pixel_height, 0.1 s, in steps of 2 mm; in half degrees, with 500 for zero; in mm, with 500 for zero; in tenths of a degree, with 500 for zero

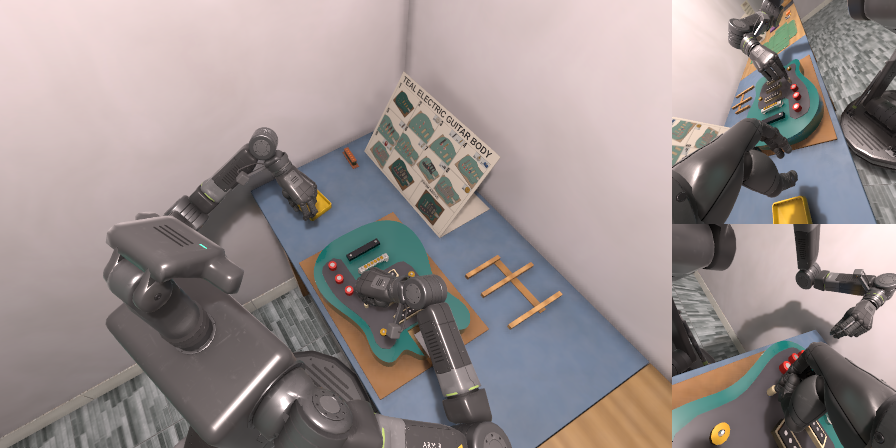R -8 984 402, -15 98 9, -85 -17 49, 0, tips 21 43 80, 18 44 123, 6 43 75, -10 40 66, -22 39 60. L -179 932 652, 0 100 0, -76 0 65, 25, tips 15 -27 125, 23 -67 126, 7 -67 125, -10 -40 66, -21 -39 59. Base. Camera 1890, -7 84 54, 100 9 0

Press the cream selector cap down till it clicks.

R366301451498500499500t500501500i498509503m500500500r500500500l500500500 L301210479500500500501t500500500i500500500m500499500r500500500l500500500 B500500500
